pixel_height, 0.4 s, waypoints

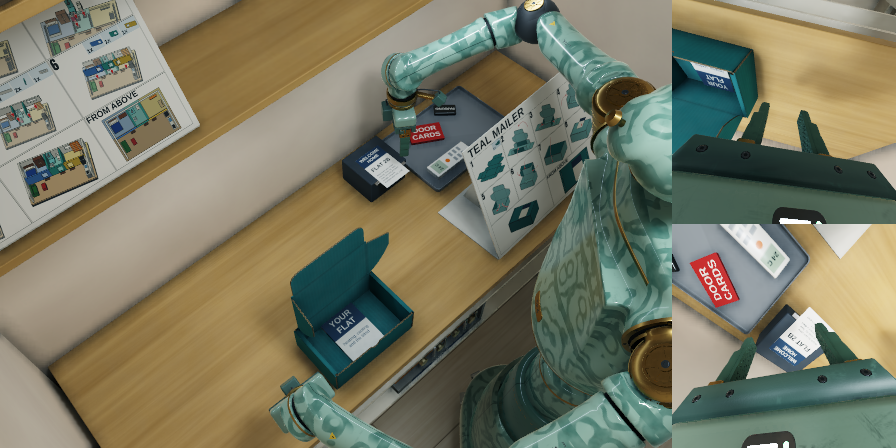R 99 1219 1078, 1 100 -1, 11 -1 -99, 83. L -132 1241 452, -19 87 45, -80 13 -58, 40. Base. Camera 1365, -4 83 56, 100 5 0

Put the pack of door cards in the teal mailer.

R424117088500492500500 L296394124 B500500500
